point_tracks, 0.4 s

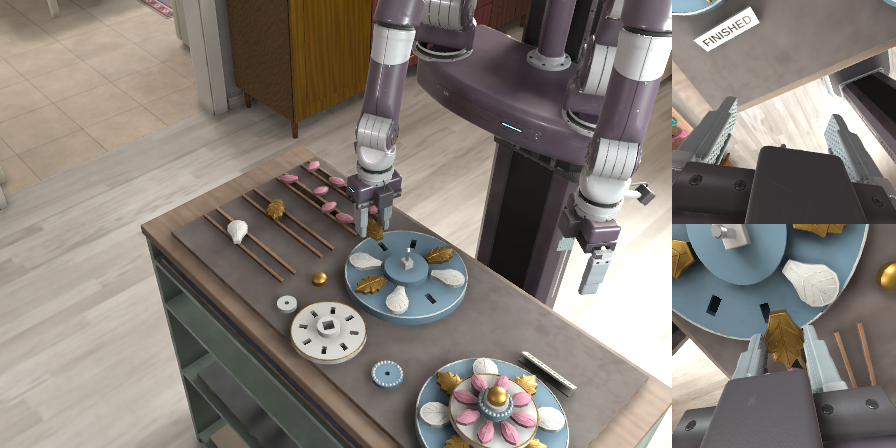R 72 2 1335, -1 75 67, -89 30 -34, 40. L 404 69 1126, 0 75 66, -12 -66 75, 94. Base. Camera 1834, 0 -75 -66
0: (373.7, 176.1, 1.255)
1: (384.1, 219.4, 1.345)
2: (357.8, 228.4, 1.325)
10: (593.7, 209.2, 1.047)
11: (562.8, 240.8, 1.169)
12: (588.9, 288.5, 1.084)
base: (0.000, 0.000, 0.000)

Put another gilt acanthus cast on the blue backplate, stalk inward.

0: (386.7, 183.8, 1.257)
1: (395.3, 226.2, 1.347)
2: (372.1, 235.6, 1.327)
10: (593.4, 209.4, 1.047)
11: (562.5, 241.0, 1.169)
12: (588.6, 288.6, 1.084)
